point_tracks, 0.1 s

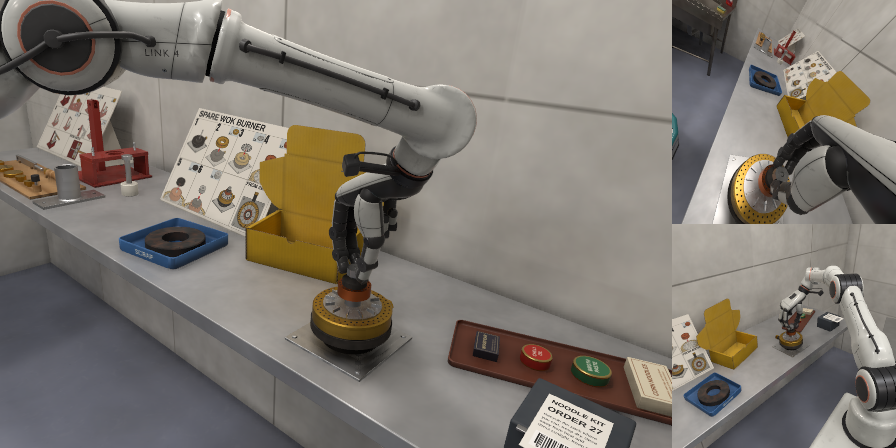R 34 69 784, -7 94 35, -43 -34 83, 19, tips 21 47 176, 34 86 178, 8 87 177, -14 58 86, -30 57 77. Camera 1285, 7 -93 -36
0: (362.2, 195.3, 0.742)
1: (361.4, 270.4, 0.768)
2: (350.2, 260.5, 0.800)
3: (0.021, 0.047, 0.176)
4: (0.034, 0.086, 0.178)
5: (0.008, 0.087, 0.177)
6: (-0.014, 0.058, 0.086)
7: (-0.030, 0.057, 0.077)

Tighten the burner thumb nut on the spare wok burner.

0: (361.3, 195.1, 0.741)
1: (356.9, 268.3, 0.772)
2: (354.3, 261.8, 0.795)
3: (0.023, 0.069, 0.169)
4: (0.032, 0.075, 0.174)
5: (0.008, 0.078, 0.174)
6: (-0.014, 0.058, 0.083)
7: (-0.030, 0.058, 0.075)
